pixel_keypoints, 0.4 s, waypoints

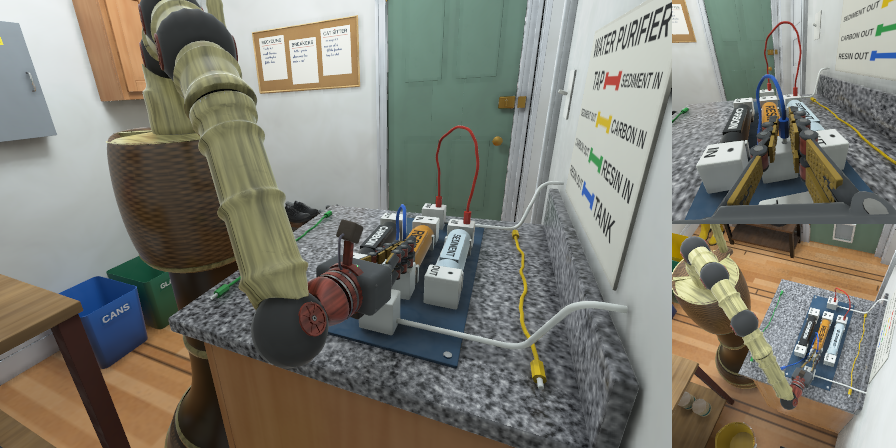R 111 45 587, 58 -24 78, 82 15 -56, 14. Base. Camera 357, -6 -93 -36

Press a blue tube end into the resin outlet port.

R527578506557539499569543512 B500500500
